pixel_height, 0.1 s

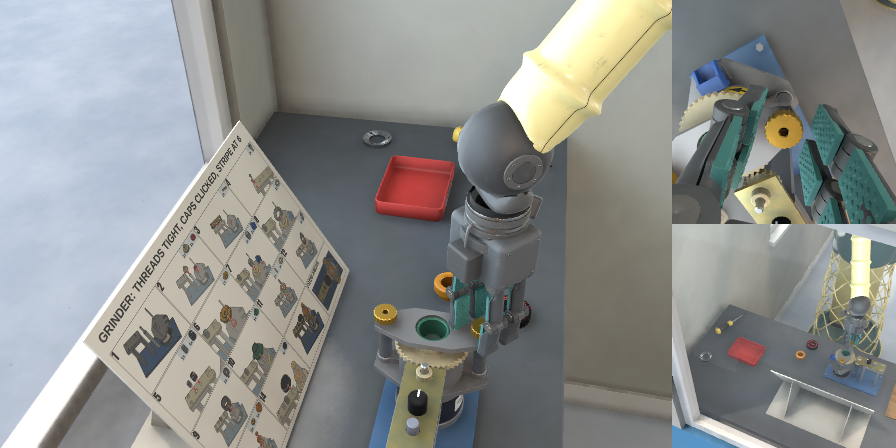R 139 588 544, 0 100 -1, 53 0 -85, 37. Base. Camera 760, -3 63 78, 100 5 0

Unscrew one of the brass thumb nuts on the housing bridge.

R483320173500506500500 B500500500
